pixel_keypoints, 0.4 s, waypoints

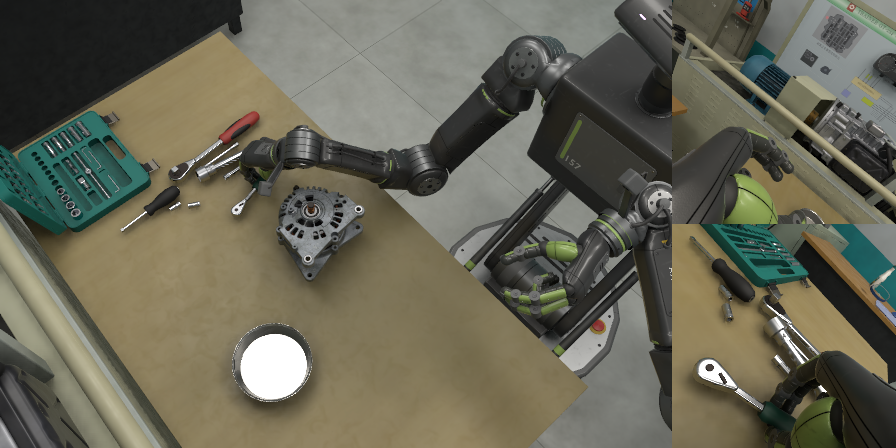R -168 -97 1417, -4 45 89, -85 -49 21, 17, tips 15 28 124, 24 60 125, 7 60 126, -10 40 66, -21 39 59. L 251 76 922, -93 9 35, 9 -87 48, 38, tips 15 -20 124, 24 -73 125, 7 -73 125, -10 -40 66, -21 -39 60. Camera 1968, -1 -47 -88

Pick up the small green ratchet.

R418383491426432493419425490t502521494i498492497m499492496r500500495l501500496 L736581491651543502644601500t500500500i500500500m500500500r500500500l500500500
